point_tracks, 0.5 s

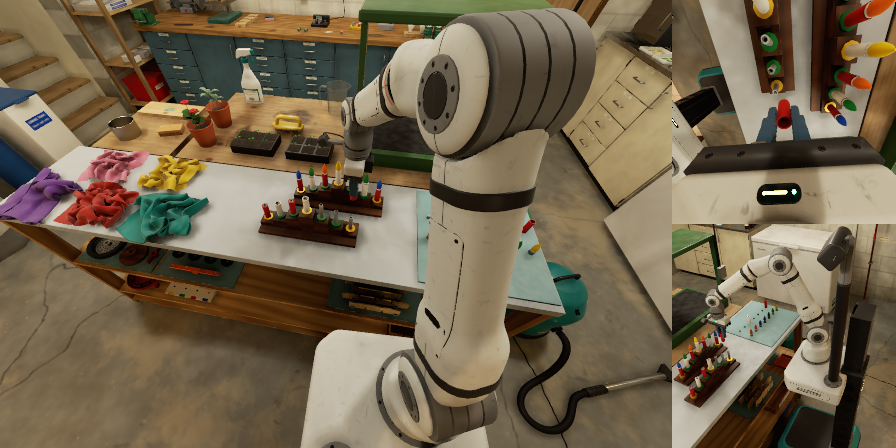R 52 -101 719, 0 62 78, 19 -77 61, 19. Base. Camera 707, 0 -62 -79
0: (355.6, 153.1, 0.625)
1: (352.0, 192.7, 0.707)
2: (354.0, 183.5, 0.731)
base: (0.000, 0.000, 0.000)

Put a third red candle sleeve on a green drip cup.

0: (318.2, 148.3, 0.613)
1: (319.5, 186.9, 0.701)
2: (321.1, 182.1, 0.713)
